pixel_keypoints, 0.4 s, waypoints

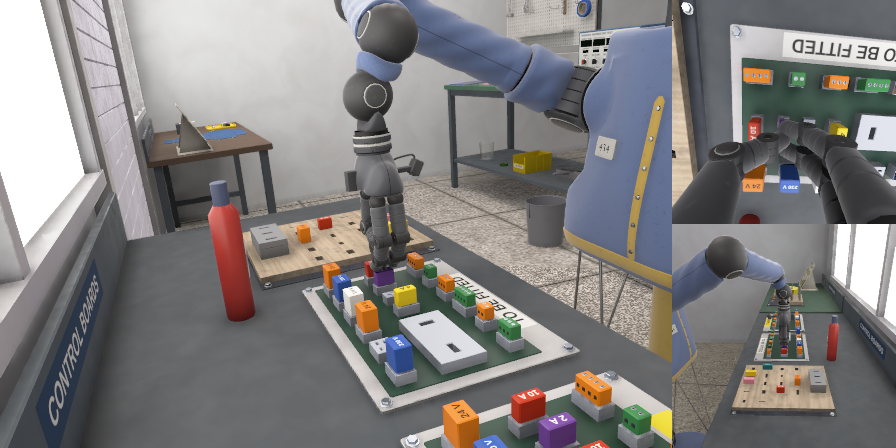R 78 56 865, 11 96 26, 31 22 -93, 0, tips 0 -3 173, 15 4 176, -15 4 176. Base. Camera 1330, -11 -95 -30

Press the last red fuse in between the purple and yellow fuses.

R530420537533517546541525527t500481503i500516502m500516502 B500500500
